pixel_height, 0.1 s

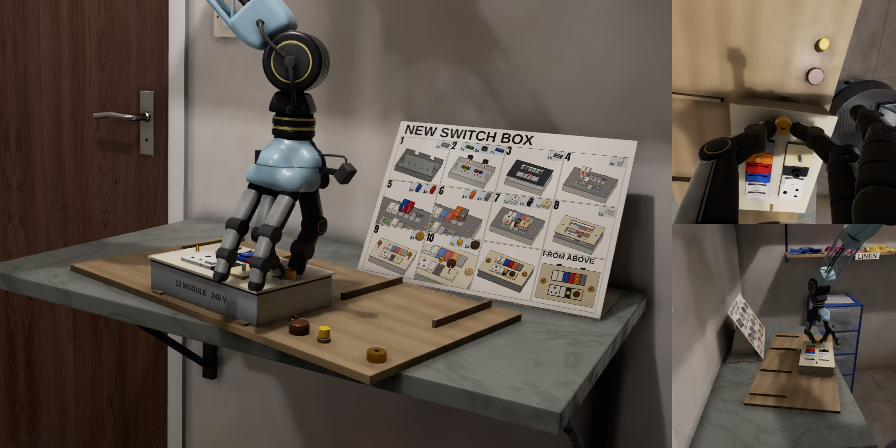R -57 284 1107, -2 100 -1, -61 -2 -79, 17, tips 0 -22 176, 30 94 176, 0 18 178, -30 98 175. Camera 374, 1 20 98, 100 -4 0

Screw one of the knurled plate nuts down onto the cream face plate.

R286260089499549501485t500512496i500500500m500483493r500500500
